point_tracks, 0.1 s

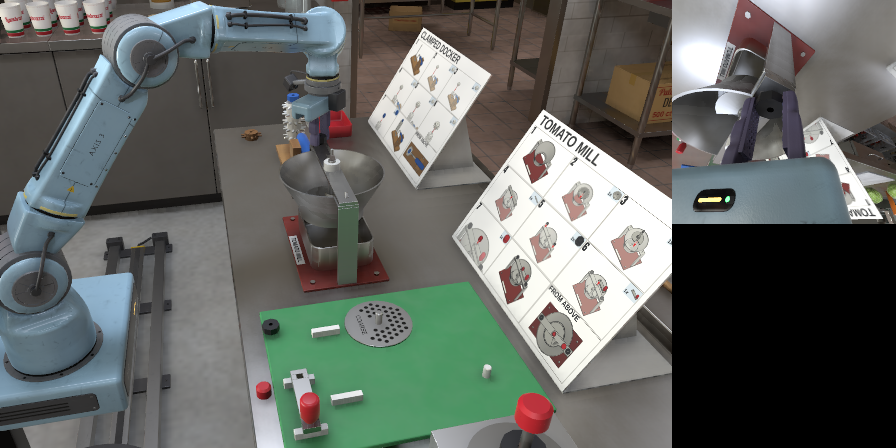R -25 -179 1170, 0 85 52, 52 -44 73, 25. Base. Camera 660, 0 -85 -53
0: (321.6, 73.5, 1.107)
1: (316.0, 136.9, 1.153)
2: (328.3, 129.3, 1.186)
base: (0.000, 0.000, 0.000)

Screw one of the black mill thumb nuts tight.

0: (323.6, 74.4, 1.103)
1: (316.6, 135.9, 1.158)
2: (332.1, 132.1, 1.174)
